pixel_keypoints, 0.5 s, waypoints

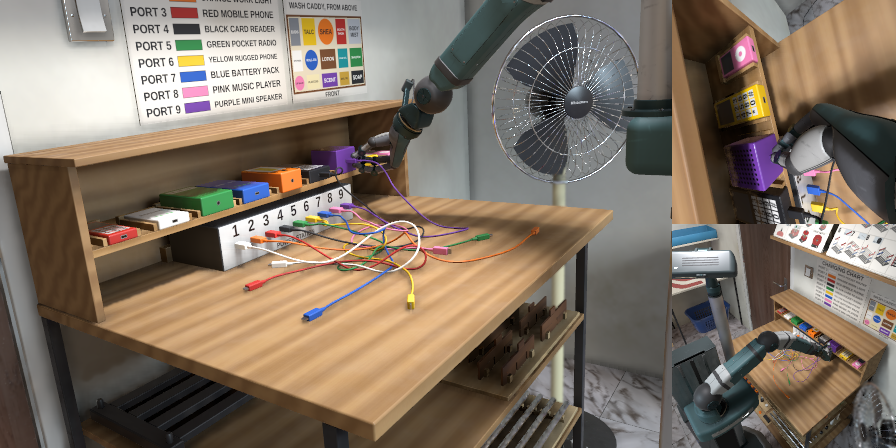R 49 -146 1332, -91 18 37, 37 73 57, 0, tips 16 40 123, 20 49 124, 7 56 126. Base. Camera 1117, -8 -96 -25

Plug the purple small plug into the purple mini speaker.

R571383501517390496523412505t499489500i500516501m500510499
